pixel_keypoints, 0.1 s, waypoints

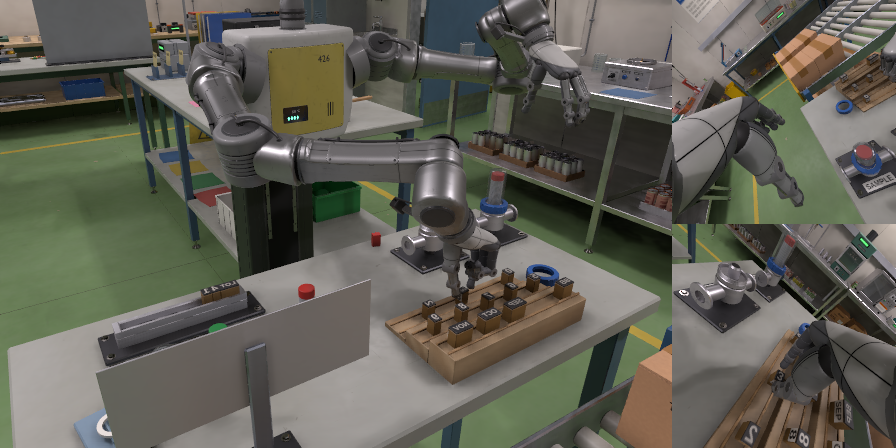R 226 109 919, 1 90 44, 78 -28 56, 13, tips 15 30 134, 16 71 135, 7 47 80, -11 43 71. L 454 -236 1113, 0 90 44, -56 -36 75, 104, tips 9 10 133, 25 -112 135, 7 -113 135, -11 -113 131. Base. Camera 548, -1 -90 -44

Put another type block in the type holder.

R632504504619600503630590503t501501500i501499500m500501499r500501499 L719248500685326500735344500 B500501500
